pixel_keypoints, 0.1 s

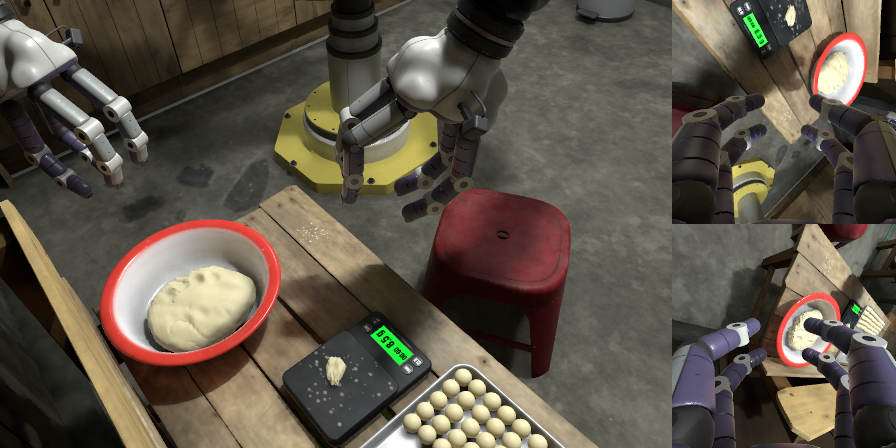R -363 -87 834, 48 75 47, 78 -11 -61, 71, tips 29 -51 234, 29 45 234, -29 45 234, -29 -45 235. L 68 -54 766, -41 69 59, -91 -23 -36, 73, tips 29 54 235, 29 -45 235, -29 -45 235, -29 45 235. Camera 1171, -6 -69 -72

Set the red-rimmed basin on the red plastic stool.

R211347513256448503277433501t500501499i500495499m500495499r500505499 L557374511487456501538482504t500499499i500503499m500503499r500498499
